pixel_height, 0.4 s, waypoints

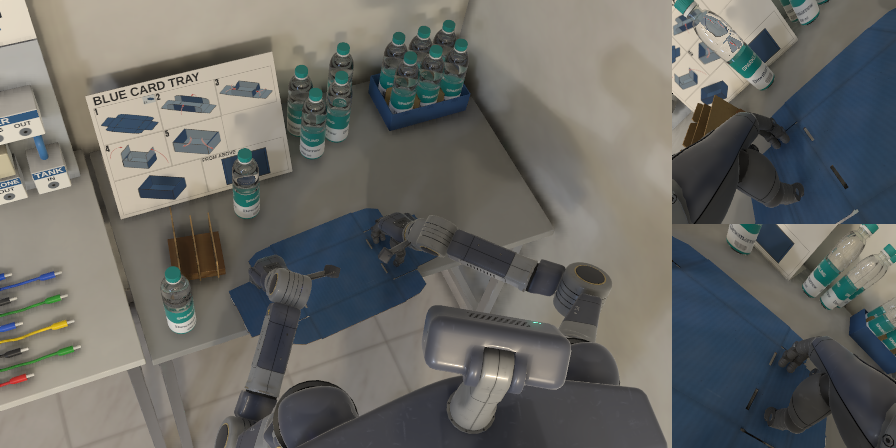R 226 1609 981, 0 100 0, -50 0 86, 57, tips 15 11 124, 24 83 125, 6 83 125, -10 40 66, -21 39 60. L -23 1611 871, 0 100 0, 37 0 -93, 57, tips 15 -11 125, 24 -83 126, 6 -84 125, -10 -40 66, -21 -40 60. Base. Camera 1635, 6 84 54, 100 -7 0

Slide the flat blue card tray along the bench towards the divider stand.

R387242015500495500500t500500500i500500500m500500500r500500500l500500500 L277288014500499500501t500501499i500500500m501501500r500500500l500500500
